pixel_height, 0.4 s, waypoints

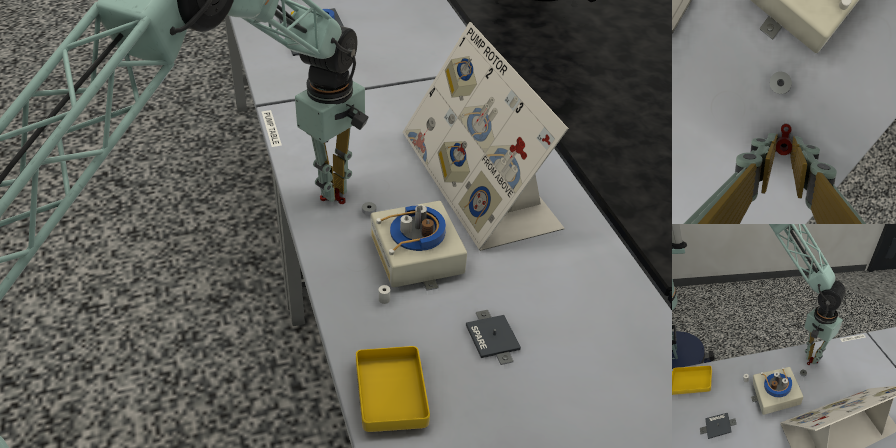R -38 1109 1323, 0 100 0, -73 0 -69, 23. Camera 1140, -2 68 73, 100 3 0

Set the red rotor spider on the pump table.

R333185031500500500521
